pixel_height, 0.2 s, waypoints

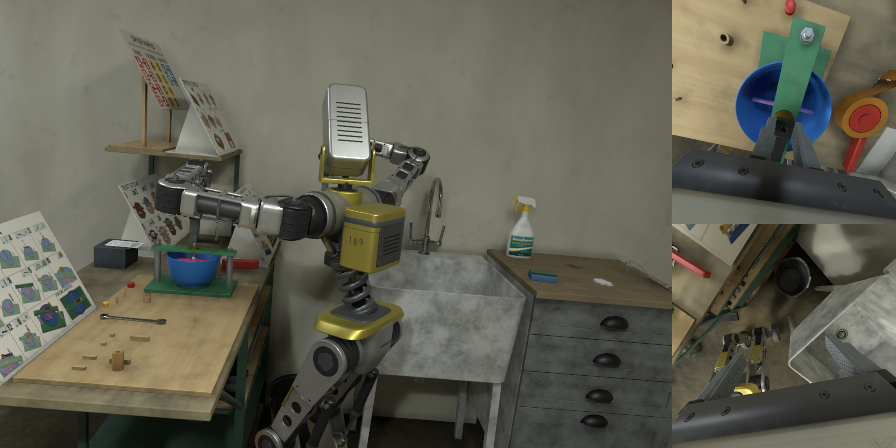R 18 282 1916, 0 100 0, 56 0 83, 110. L -404 404 1583, -1 100 0, -4 0 100, 23. Base. Camera 580, 2 20 98, 100 -9 0

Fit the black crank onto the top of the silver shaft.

L194241162500499500477 B500500500
